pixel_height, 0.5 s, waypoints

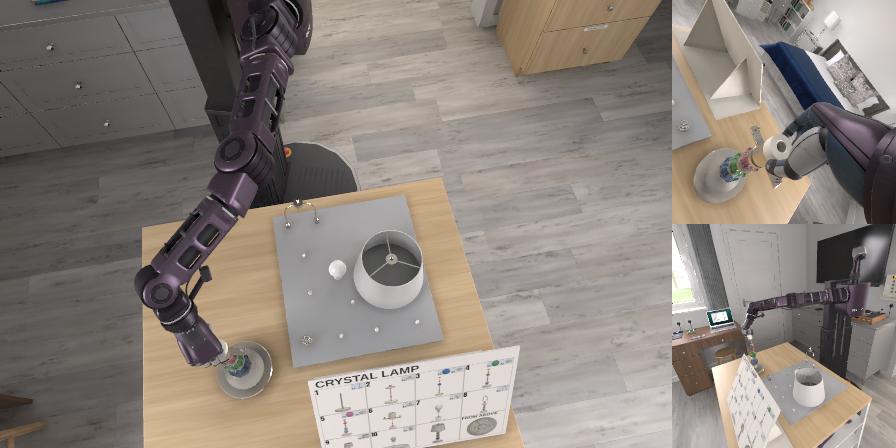R -258 965 184, 0 100 0, 58 0 -81, 19, tips 13 17 104, 13 60 105, 6 37 62, -8 34 55, -18 32 50. Base. Camera 1248, -3 91 42, 100 3 0

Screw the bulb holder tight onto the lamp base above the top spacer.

R217348283500584500482t502518496i502484496m500500495r500500496l501501496 B501500501
